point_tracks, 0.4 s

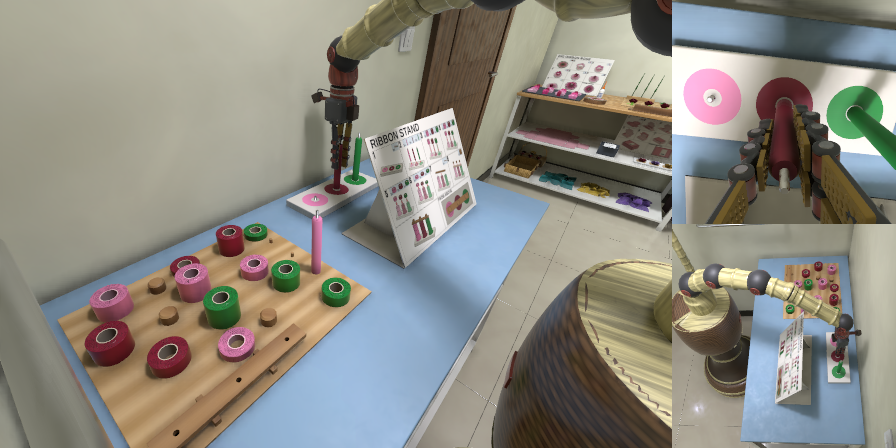R 6 -185 937, -5 83 55, 52 -45 73, 19. Base. Camera 1262, 5 -83 -55
0: (339.5, 118.5, 0.871)
1: (333.6, 161.9, 0.923)
2: (340.4, 157.9, 0.951)
base: (0.000, 0.000, 0.000)

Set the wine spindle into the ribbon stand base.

0: (339.4, 118.9, 0.872)
1: (330.9, 162.3, 0.923)
2: (342.8, 158.3, 0.953)
